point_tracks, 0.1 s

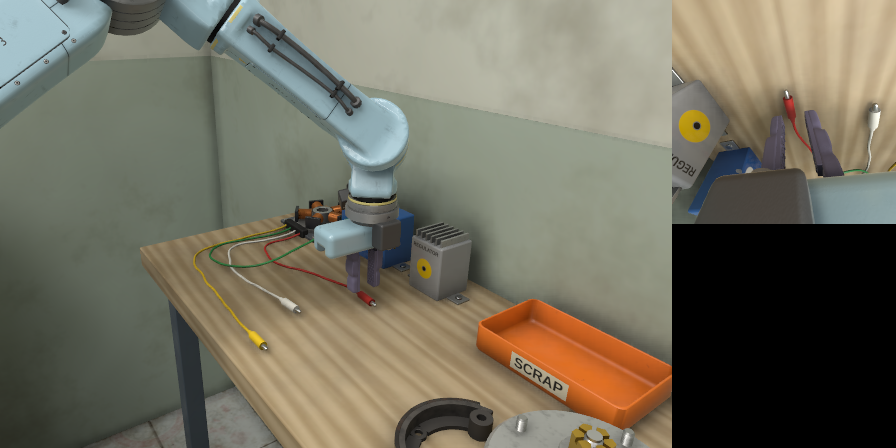R 47 73 734, 0 93 38, -85 20 -49, 21. Camera 1230, 1 -93 -38
0: (371.5, 193.5, 0.689)
1: (381.3, 272.7, 0.744)
2: (356.6, 280.2, 0.724)

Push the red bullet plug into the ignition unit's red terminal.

0: (371.0, 205.9, 0.696)
1: (380.7, 283.5, 0.751)
2: (356.3, 291.3, 0.730)
